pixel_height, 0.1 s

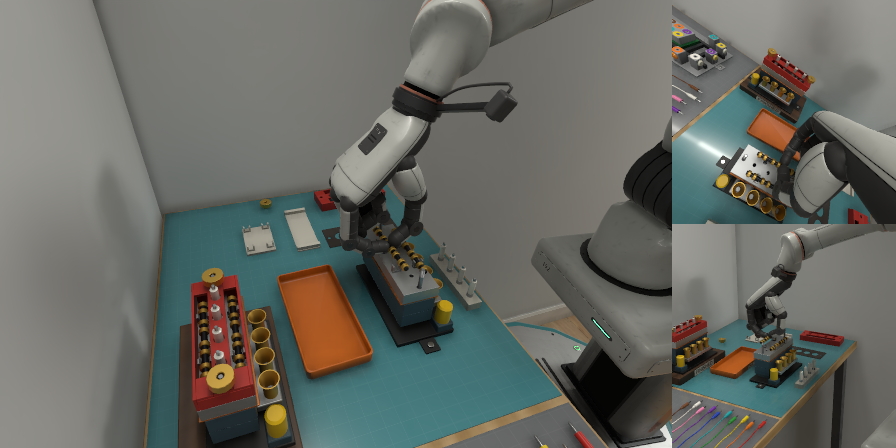R 81 356 427, 25 97 1, -93 24 -28, 0, tips 25 55 155, 27 76 157, 9 64 90, -15 61 80, -31 59 73. Base. Camera 462, 1 59 81, 100 -1 0

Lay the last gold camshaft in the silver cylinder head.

R387250101498501499500t501504498i500497499m500500500r500500500l501500500 B500500500
